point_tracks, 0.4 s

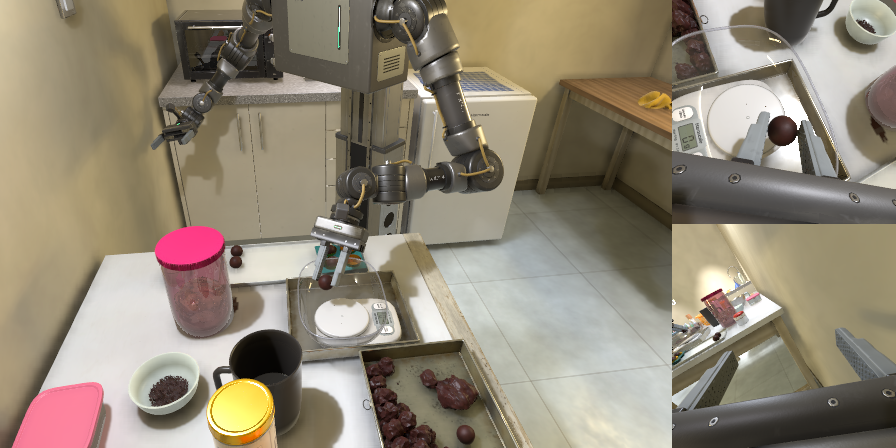R -582 -282 1555, -12 60 -79, -97 11 23, 110. L -20 113 932, -30 95 -12, -90 -24 35, 33. Base. Camera 711, 1 -84 -54
0: (181.9, 127.7, 1.650)
1: (184.9, 139.4, 1.540)
2: (152.1, 145.1, 1.570)
10: (342.5, 222.6, 0.947)
11: (314.1, 273.2, 0.942)
12: (336.7, 280.4, 0.923)
base: (0.000, 0.000, 0.000)

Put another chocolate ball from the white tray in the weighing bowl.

0: (181.9, 127.7, 1.650)
1: (184.8, 139.5, 1.540)
2: (152.1, 145.1, 1.570)
10: (355.0, 242.4, 0.956)
11: (328.4, 293.4, 0.949)
12: (351.2, 300.2, 0.932)
